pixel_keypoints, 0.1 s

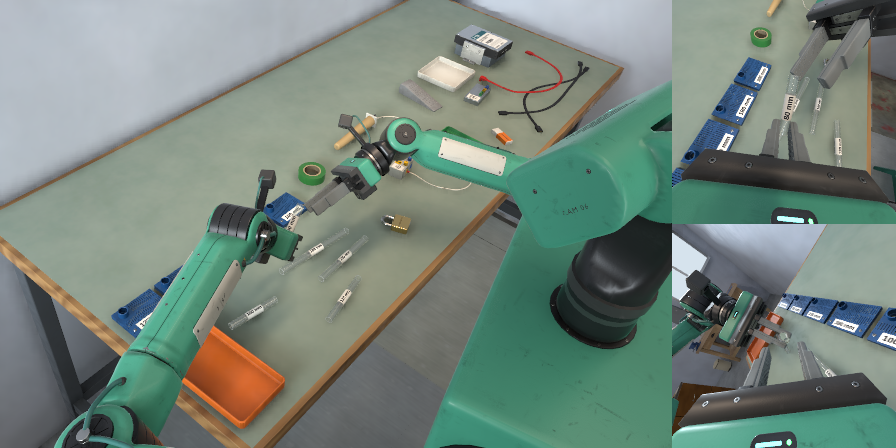R -38 -33 1151, -77 61 -17, -30 -12 94, 40. L -94 30 1137, 25 10 96, 89 37 -28, 13. Camera 900, 10 -72 -68

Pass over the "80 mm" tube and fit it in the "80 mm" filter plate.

R517425497472486496463481496 L423514500453526501443520498
